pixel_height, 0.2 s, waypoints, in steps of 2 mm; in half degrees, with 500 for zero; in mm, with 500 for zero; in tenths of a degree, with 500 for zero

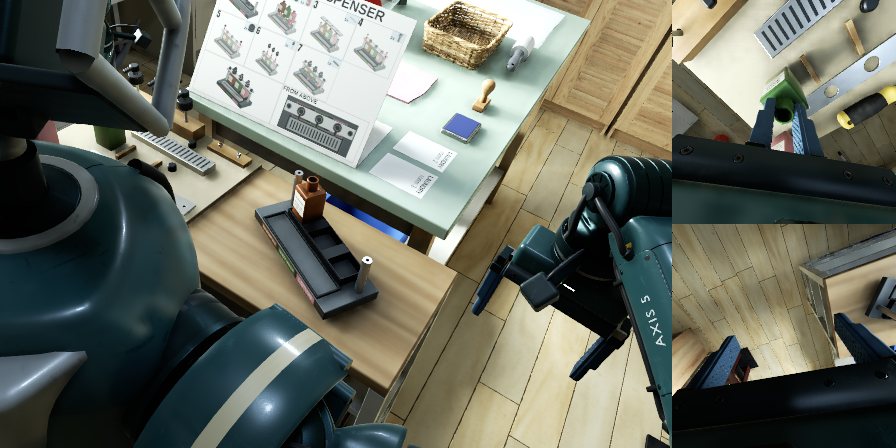R 292 456 338, 0 100 0, -79 0 61, 110. L -358 630 921, 1 100 1, 15 0 -99, 20. Base. Camera 1536, 11 69 72, 99 -16 0

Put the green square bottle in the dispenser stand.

L104099457500501500480 B500500500
